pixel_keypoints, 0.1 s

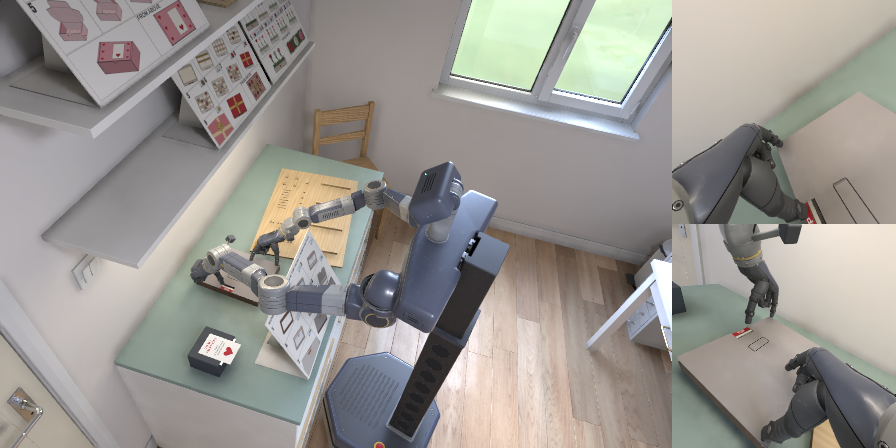R -283 144 1759, -21 88 42, -98 -19 -8, 59, tips 15 -3 125, 15 98 126, 6 44 74, -10 40 66, -22 40 59. L -473 203 1668, 5 65 76, 93 24 -27, 60, tips 15 5 124, 15 -97 126, 6 -43 74, -10 -40 66, -21 -39 59. Base. Camera 1422, 9 -70 -70

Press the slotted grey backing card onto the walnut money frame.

R428509495433550499416545499t499501500i500499500m500500500r500500499l500500499 L370549495387584493368571497t500500500i500501500m500500500r500500500l500500499 B500500500
